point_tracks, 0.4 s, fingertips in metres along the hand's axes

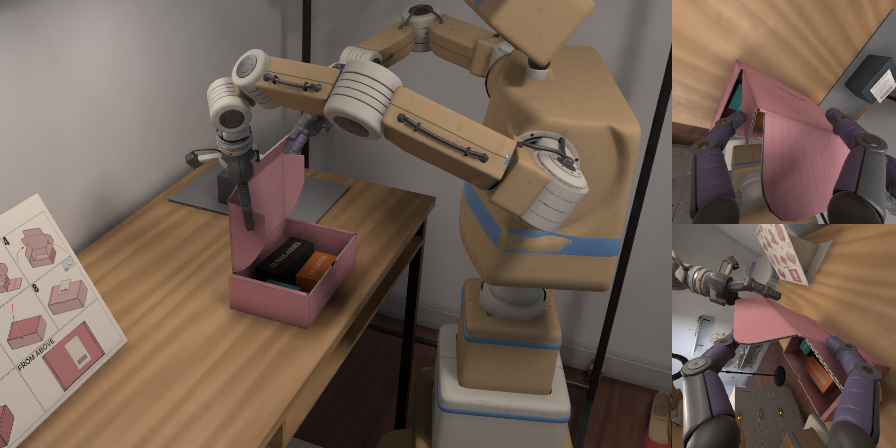R -95 -142 1585, -46 68 -57, -26 50 82, 99, tips 0 -58 146, 0 58 147. L -166 -41 1461, 2 63 78, -21 -76 62, 94, tips 0 58 146, 0 -53 147. Base. Camera 897, 3 -87 -49
0: (315.6, 114.0, 1.653)
1: (293.7, 132.9, 1.536)
2: (280.6, 167.9, 1.634)
3 thumb: (0.000, -0.058, 0.146)
4 index: (0.000, 0.058, 0.147)
10: (236.5, 154.4, 1.368)
11: (239.8, 177.7, 1.497)
12: (248.6, 224.2, 1.426)
13 thumb: (0.000, 0.058, 0.146)
14 index: (0.000, -0.053, 0.147)
base: (0.000, 0.000, 0.000)

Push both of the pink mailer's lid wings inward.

0: (289.6, 103.0, 1.621)
1: (261.8, 141.4, 1.535)
2: (279.8, 167.4, 1.628)
4 index: (0.000, 0.056, 0.147)
10: (236.5, 154.7, 1.367)
11: (239.6, 177.4, 1.497)
12: (248.7, 224.8, 1.425)
14 index: (0.000, -0.055, 0.147)
